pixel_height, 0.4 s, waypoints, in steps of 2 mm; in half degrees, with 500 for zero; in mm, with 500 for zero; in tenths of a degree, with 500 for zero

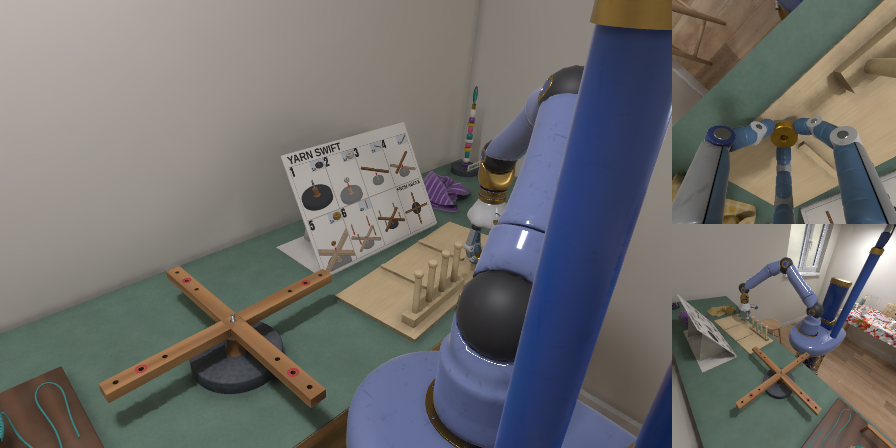R 347 605 979, -1 100 1, -90 -1 44, 25, tips 0 -20 146, 18 10 146, -19 10 146. Base. Camera 1471, 0 47 88, 100 -1 0

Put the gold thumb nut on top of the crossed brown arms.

R478227472512488496486t500519490i475486485m525487485 B500500500
